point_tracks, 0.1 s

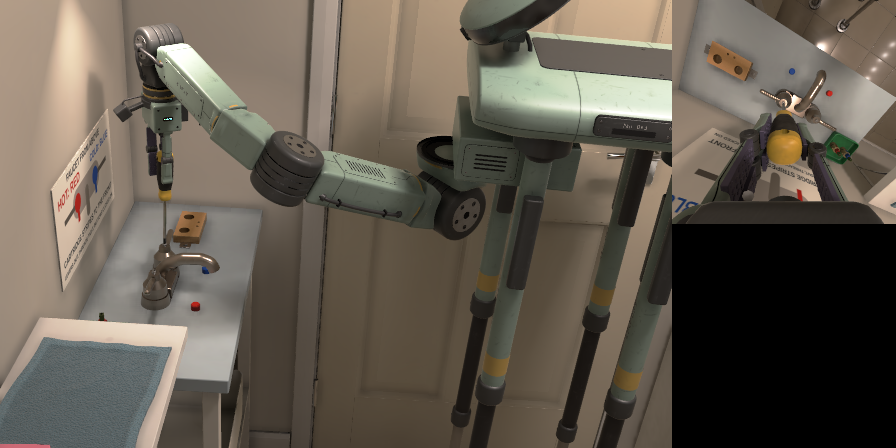R -330 -104 1605, -7 87 49, 45 46 -76, 31. Camera 954, 6 -87 -49
0: (160.3, 109.8, 1.547)
1: (158.5, 163.2, 1.624)
2: (166.3, 174.2, 1.586)

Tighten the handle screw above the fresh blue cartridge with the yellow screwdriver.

0: (159.8, 111.8, 1.546)
1: (164.1, 165.9, 1.623)
2: (159.6, 175.3, 1.587)
